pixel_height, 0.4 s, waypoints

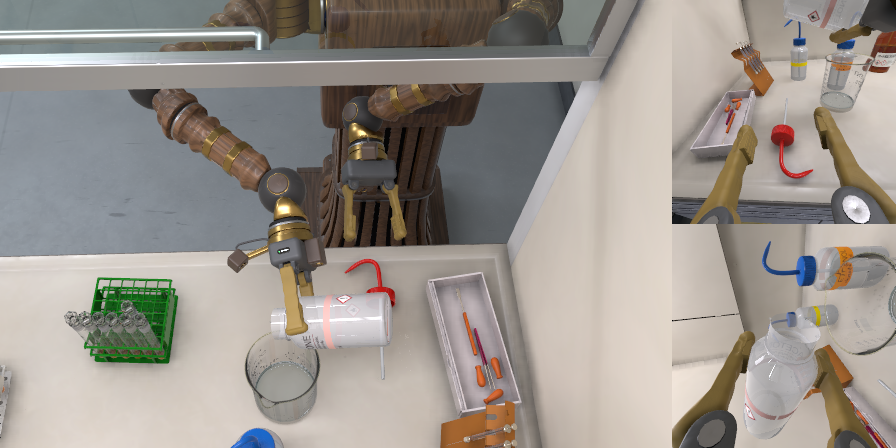R -23 995 399, 18 20 -96, 28 93 25, 70. L 89 1099 615, 9 25 -96, -97 -20 -15, 72. Camera 1227, 2 87 50, 100 -2 0

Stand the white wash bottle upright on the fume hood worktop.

R278275238498494570491 L374230128
